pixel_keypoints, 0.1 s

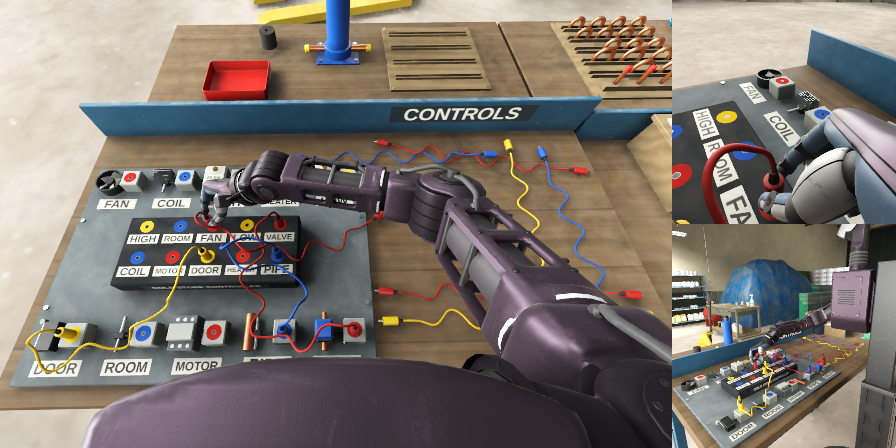R -249 -11 605, -45 72 53, -67 -66 34, 4, tips 14 27 104, 14 50 105, 6 38 53, -8 36 47, -18 35 43. Base. Head 0 62. Camera 608, 0 -47 -88

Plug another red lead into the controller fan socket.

R390419508378496510373487507t501523491i503478490m500500500r500500500l500500500 E501500
